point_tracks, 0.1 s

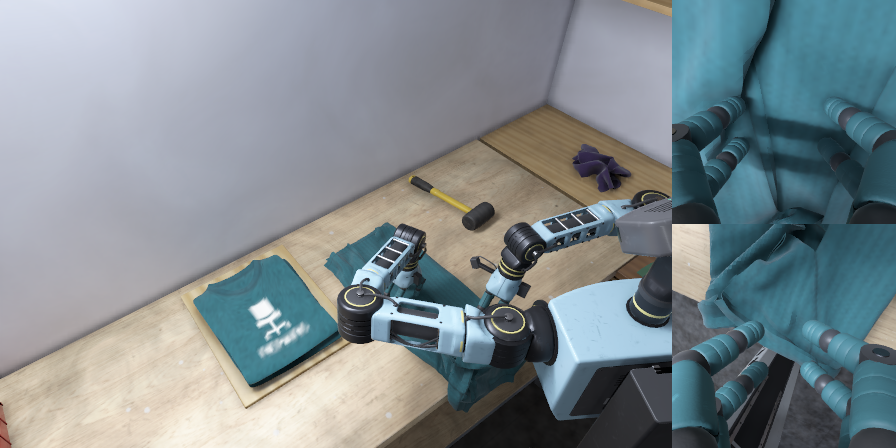R 371 215 1231, -17 79 59, 57 -41 71, 27, tips 19 -22 131, 19 22 131, -19 21 131, -19 -21 131. L 184 200 1409, 2 73 68, 72 -49 50, 57, tips 19 37 131, 19 -37 131, -19 -37 131, -19 36 131. Base. Camera 2049, -5 -71 -71
0: (506.9, 275.6, 1.161)
1: (485.3, 317.3, 1.214)
2: (492.2, 306.9, 1.248)
3: (0.019, -0.022, 0.131)
4: (0.019, 0.022, 0.131)
5: (-0.019, 0.021, 0.131)
6: (-0.019, -0.021, 0.131)
10: (405.0, 266.1, 1.327)
11: (410.8, 287.7, 1.428)
12: (392.5, 303.2, 1.389)
13: (0.019, 0.037, 0.131)
14: (0.019, -0.037, 0.131)
15: (-0.019, -0.037, 0.131)
16: (-0.019, 0.036, 0.131)
base: (0.000, 0.000, 0.000)

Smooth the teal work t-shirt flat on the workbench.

0: (506.9, 275.5, 1.161)
1: (485.3, 317.2, 1.214)
2: (492.2, 306.8, 1.248)
5: (-0.019, 0.022, 0.131)
10: (405.2, 267.9, 1.329)
11: (411.1, 289.1, 1.431)
12: (392.8, 304.7, 1.392)
16: (-0.019, 0.037, 0.131)
